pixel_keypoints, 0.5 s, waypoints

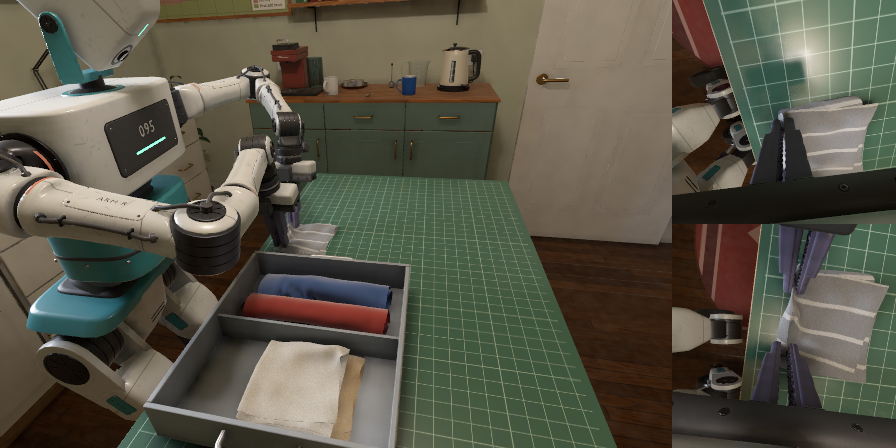R -138 42 924, 9 74 67, 97 8 -22, 10. L -115 -3 1002, 3 95 31, 97 5 -24, 5. Base. Camera 508, -5 -86 -50

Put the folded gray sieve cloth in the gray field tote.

R436468500442523499450524501 L454432502462497501452495503 B500500500
